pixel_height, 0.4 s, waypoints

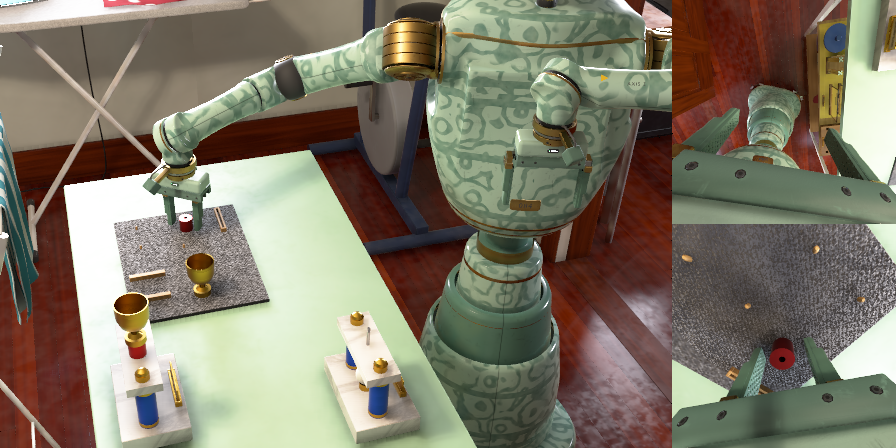R -302 1112 1578, 0 100 0, -94 0 33, 51. L 362 856 1297, 0 100 0, -100 0 5, 110. Base. Camera 1139, 1 58 82, 100 -1 0

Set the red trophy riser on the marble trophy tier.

R184220027500500500450 L541197282 B500500500
